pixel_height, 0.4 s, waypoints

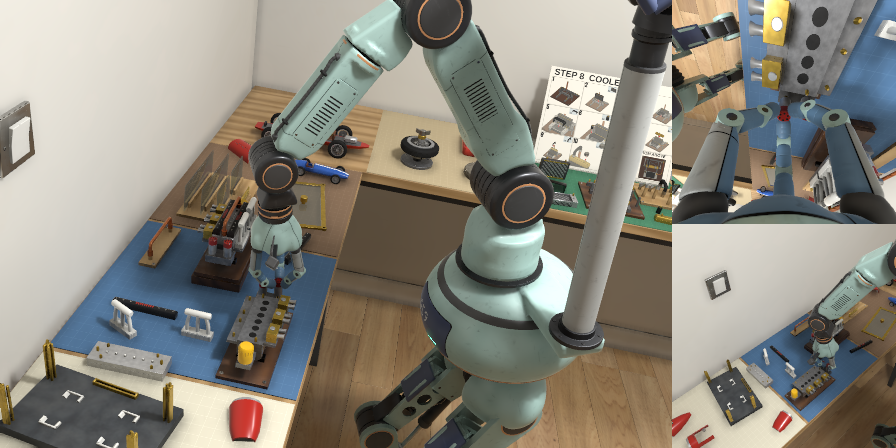R -5 757 1014, 12 99 9, -86 6 50, 11, tips 0 -13 146, 12 7 146, -12 6 146. Base. Camera 851, 7 52 85, 99 -14 0

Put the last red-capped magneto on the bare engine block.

R277282084500501500489t500514493i482491489m516490490 B500500500
